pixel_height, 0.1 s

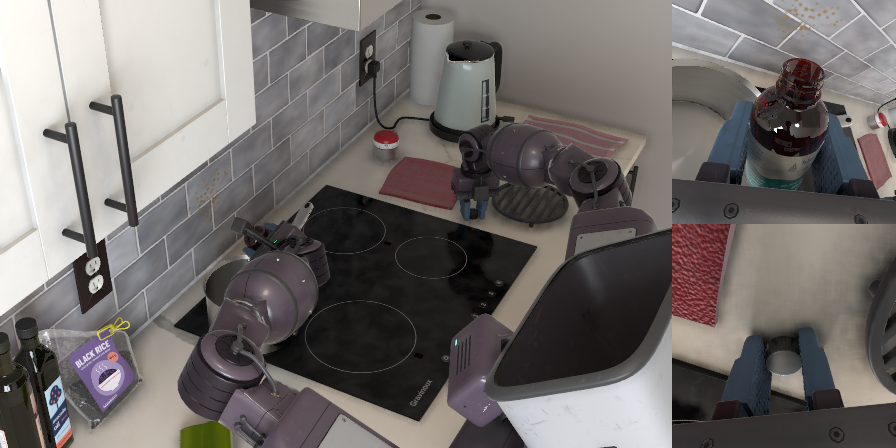R 303 1212 1859, 0 100 0, 99 0 17, 25. L -133 1021 1461, -47 33 82, 63 -52 57, 46. Camera 1220, 0 56 83, 100 0 0

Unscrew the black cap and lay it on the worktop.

R472210008500500500521 L263243199501500496490
